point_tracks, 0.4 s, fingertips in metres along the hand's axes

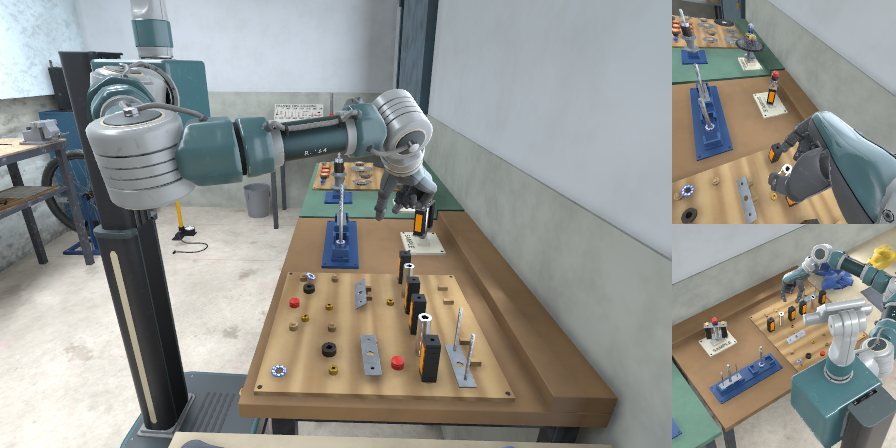R 99 -25 711, -27 75 60, 72 -26 64, 18, tips 15 24 124, 15 70 126, 6 44 74, -10 40 66, -22 39 60. Base. Camera 440, 1 -92 -38
0: (413.5, 154.1, 0.638)
1: (381.5, 211.9, 0.698)
2: (394.5, 207.1, 0.723)
3 thumb: (0.015, 0.024, 0.124)
4 index: (0.015, 0.070, 0.126)
5 middle: (0.006, 0.044, 0.074)
6 ring: (-0.010, 0.040, 0.066)
7 little: (-0.022, 0.039, 0.060)
base: (0.000, 0.000, 0.000)

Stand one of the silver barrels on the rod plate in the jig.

0: (431.3, 182.5, 0.564)
1: (400.7, 246.9, 0.625)
2: (418.5, 242.1, 0.643)
3 thumb: (0.015, 0.023, 0.124)
4 index: (0.015, 0.071, 0.126)
